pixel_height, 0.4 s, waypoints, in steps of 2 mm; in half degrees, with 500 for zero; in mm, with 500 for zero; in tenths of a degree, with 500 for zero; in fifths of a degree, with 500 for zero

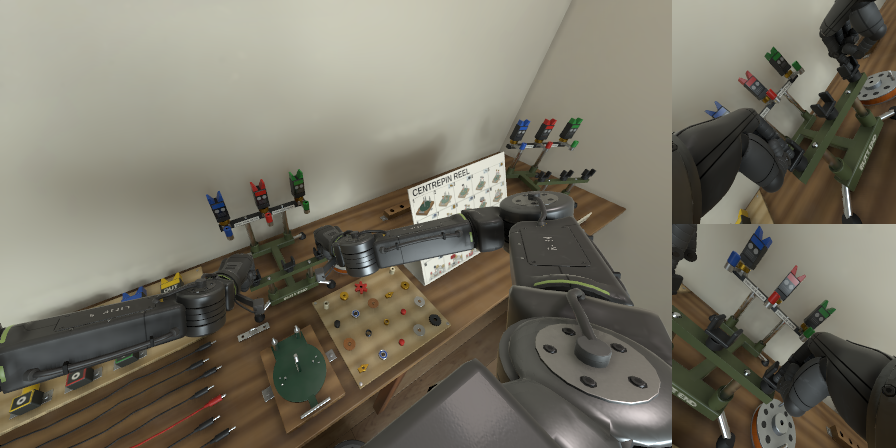R -39 502 432, -17 94 29, -47 -33 82, 0, tips 18 37 68, 15 40 105, 5 37 63, -8 34 56, -19 32 50. L -199 501 350, 0 94 33, 0 33 -94, 0, tips 18 -37 68, 14 -40 105, 5 -37 62, -9 -33 55, -19 -33 50. Base. Head -30 43. Camera 1476, 0 68 73, 100 0 0

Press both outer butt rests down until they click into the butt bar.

R320253481t500500500i500501501m500500500r500500500l500500500 L252279481t500501500i500500500m500500500r500500500l500500500 B500500500 E500500
